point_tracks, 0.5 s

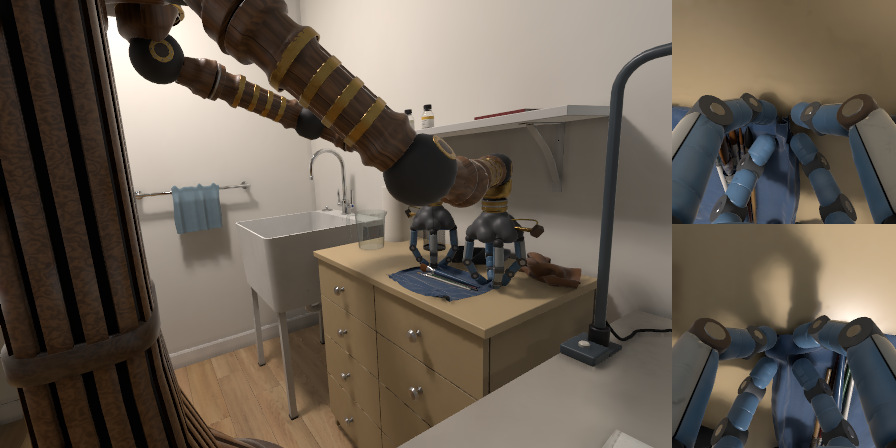R 411 143 882, 8 98 18, -96 2 27, 29, tips 0 -23 179, 26 0 178, 0 26 178, -23 0 179. L 305 119 1055, 7 98 18, 26 -19 95, 29, tips 0 23 179, 24 0 179, 0 -25 179, -23 0 179. Base. Camera 494, -7 -98 -18
0: (493.1, 233.1, 0.860)
1: (503.0, 278.1, 0.875)
2: (482.4, 277.7, 0.889)
3: (0.000, -0.023, 0.179)
4: (0.026, 0.000, 0.178)
5: (0.000, 0.026, 0.178)
6: (-0.023, 0.000, 0.179)
10: (432.1, 223.3, 1.033)
11: (432.8, 258.8, 1.078)
12: (433.0, 263.4, 1.032)
13: (0.000, 0.023, 0.179)
14: (0.024, 0.000, 0.179)
15: (0.000, -0.025, 0.179)
16: (-0.023, 0.000, 0.179)
base: (0.000, 0.000, 0.000)

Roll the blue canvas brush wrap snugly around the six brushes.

0: (490.8, 234.3, 0.863)
1: (497.8, 279.2, 0.879)
2: (482.7, 278.8, 0.889)
3: (0.000, -0.015, 0.179)
4: (0.018, 0.000, 0.178)
5: (0.000, 0.020, 0.178)
6: (-0.015, 0.000, 0.179)
10: (432.1, 224.3, 1.029)
11: (432.8, 260.6, 1.066)
12: (432.9, 263.8, 1.035)
13: (0.000, 0.014, 0.179)
14: (0.014, 0.000, 0.179)
15: (0.000, -0.017, 0.179)
16: (-0.014, 0.000, 0.179)
